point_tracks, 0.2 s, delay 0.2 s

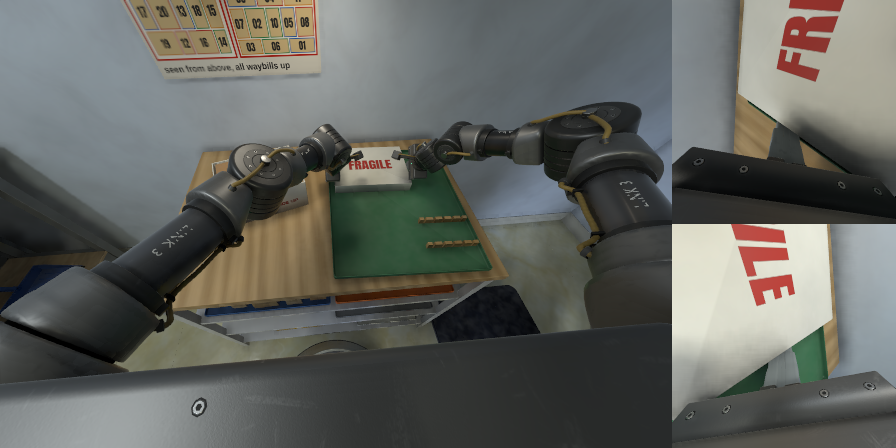R 268 -217 840, -4 -12 99, -5 -99 -12, 0. L -19 -207 829, -7 -12 99, 5 99 13, 0. Base. Head -5 55. Camera 589, 0 -58 -82
0: (419.6, 160.1, 0.721)
1: (406.5, 167.9, 0.841)
2: (406.4, 162.4, 0.839)
10: (331.5, 162.4, 0.710)
11: (330.0, 169.9, 0.830)
12: (329.7, 164.4, 0.828)
base: (0.000, 0.000, 0.000)
head: (-0.081, 0.959)

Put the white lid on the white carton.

0: (420.5, 153.2, 0.701)
1: (406.6, 162.3, 0.821)
2: (406.6, 156.7, 0.819)
10: (333.5, 156.6, 0.692)
11: (332.3, 165.4, 0.812)
12: (332.0, 159.7, 0.809)
base: (0.000, 0.000, -0.001)
